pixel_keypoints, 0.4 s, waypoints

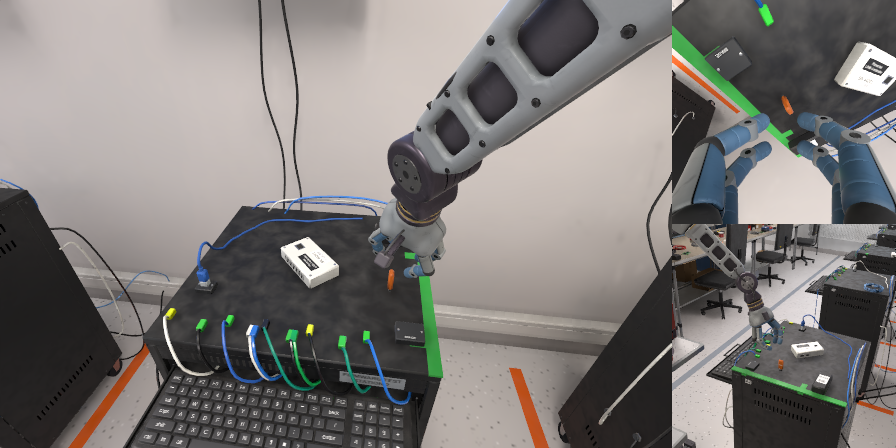R 117 57 575, 4 51 86, -80 -50 33, 30, tips 18 -23 146, 18 23 146, -18 23 146, -18 -23 146. Camera 1441, 0 -83 -55

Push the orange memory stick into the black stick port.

R561493618569548600540543582t500499500i500500500m500500500r500500500
